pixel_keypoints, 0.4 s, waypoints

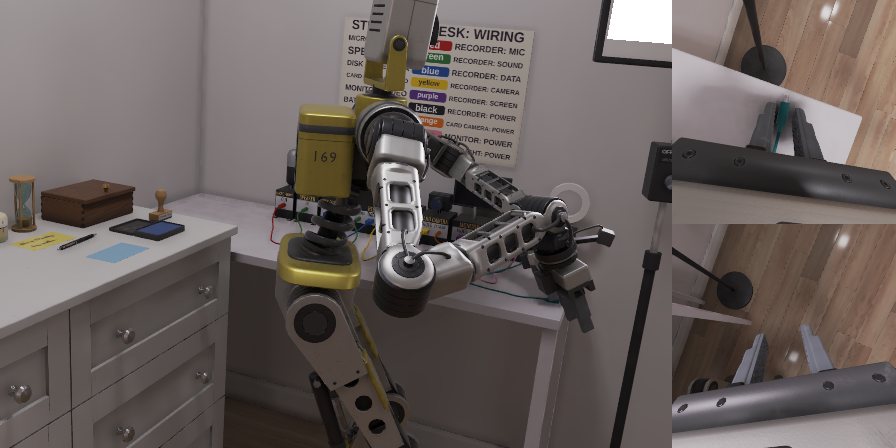R 422 164 1286, 39 86 34, 20 28 -94, 41. L 513 164 1754, 34 93 14, -27 24 -93, 22. Base. Camera 1346, 8 -96 -26

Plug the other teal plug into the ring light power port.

R720553500 L699537501 B500500500
